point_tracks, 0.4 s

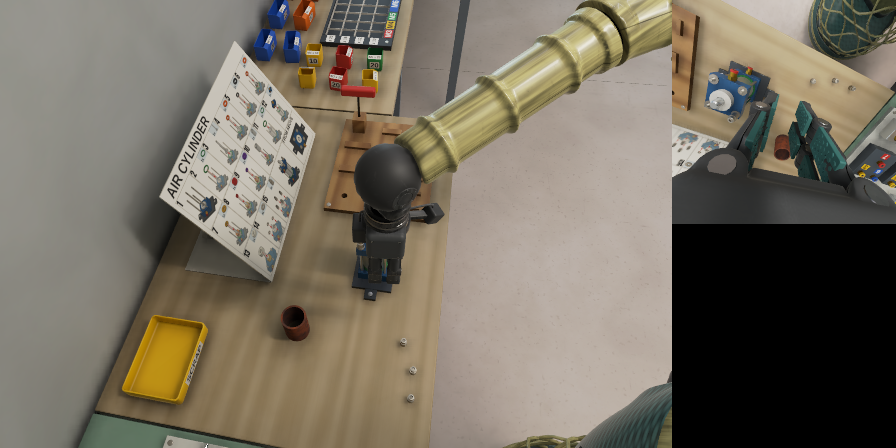R 80 69 843, 6 56 83, -7 83 -56, 26. Base. Camera 921, -7 -56 -83
0: (384.9, 224.5, 0.744)
1: (383.7, 252.9, 0.855)
2: (383.2, 277.0, 0.830)
base: (0.000, 0.000, 0.000)

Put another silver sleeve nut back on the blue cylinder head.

0: (418.9, 269.3, 0.726)
1: (415.2, 293.0, 0.837)
2: (412.5, 318.5, 0.812)
